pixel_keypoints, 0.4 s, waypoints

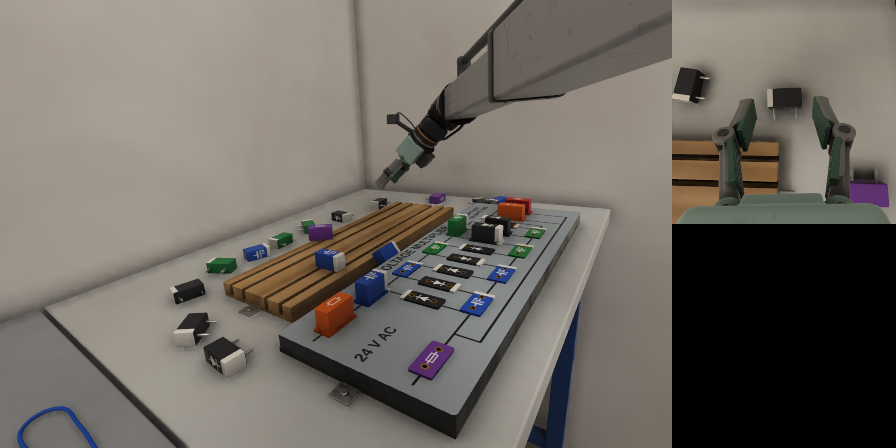R 134 -114 954, -50 60 63, 60 -29 75, 56. Base. Camera 256, -9 -95 -30

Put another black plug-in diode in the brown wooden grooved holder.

R571415539535468531550457536
